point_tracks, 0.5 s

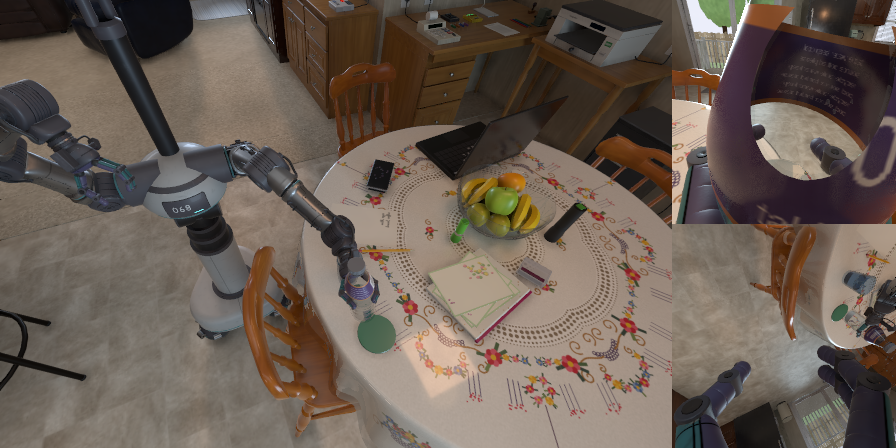R -400 -56 555, 44 73 53, 87 -49 -6, 46, tips 0 -29 96, 8 28 97, -8 29 96. L 58 159 626, 31 82 -48, -95 25 -19, 33, tips 0 24 94, 8 -18 95, -8 -22 95. Camera 764, 2 -62 -78
0: (54.0, 134.2, 0.492)
1: (100.1, 201.1, 0.557)
2: (130.3, 183.2, 0.553)
3: (0.000, -0.029, 0.096)
4: (0.008, 0.028, 0.097)
5: (-0.008, 0.029, 0.096)
10: (344.0, 250.3, 0.684)
11: (351.2, 304.5, 0.621)
12: (375.1, 296.8, 0.631)
13: (0.000, 0.024, 0.094)
14: (0.008, -0.018, 0.095)
15: (-0.008, -0.022, 0.095)

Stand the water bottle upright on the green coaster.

0: (54.2, 134.1, 0.492)
1: (100.3, 201.0, 0.557)
2: (130.4, 183.1, 0.553)
3: (0.000, -0.030, 0.096)
4: (0.008, 0.029, 0.097)
10: (343.0, 269.0, 0.685)
11: (372.8, 317.1, 0.635)
12: (385.4, 306.4, 0.652)
13: (0.000, -0.010, 0.078)
14: (0.008, 0.007, 0.084)
15: (-0.008, 0.007, 0.082)
